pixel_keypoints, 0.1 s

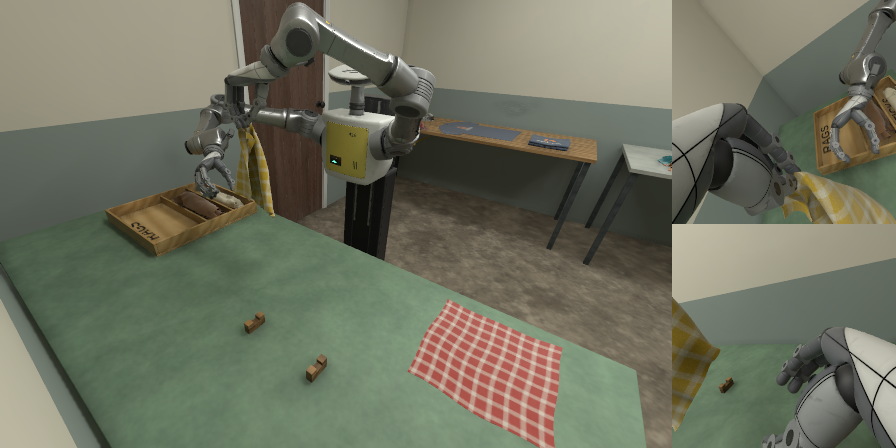R -357 -111 957, 58 81 -10, -52 28 -81, 53, tips 13 16 134, 25 86 135, 7 86 135, -12 86 131. L -215 -243 719, -24 83 51, 93 35 -14, 0, tips 19 -51 131, 26 -61 137, 6 -49 132, -12 -51 132. Base. Camera 1410, 3 -87 -50

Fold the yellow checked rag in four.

R367402500398443504377450496t500500500i500499500m500500500r500500500 L411267499412351502406347506t502479489i495522491m500502499
